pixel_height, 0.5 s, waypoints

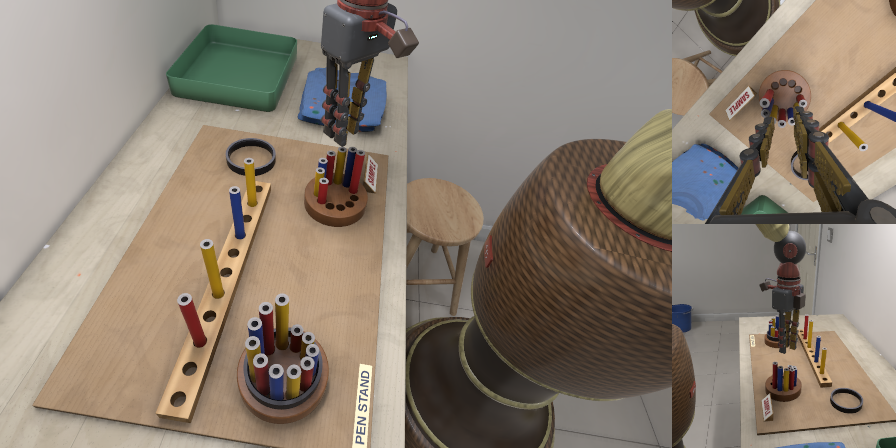R 53 368 532, 0 100 0, -75 0 -67, 26. Camera 553, 8 75 65, 99 -10 0

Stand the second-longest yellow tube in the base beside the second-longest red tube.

R246144159500545499501
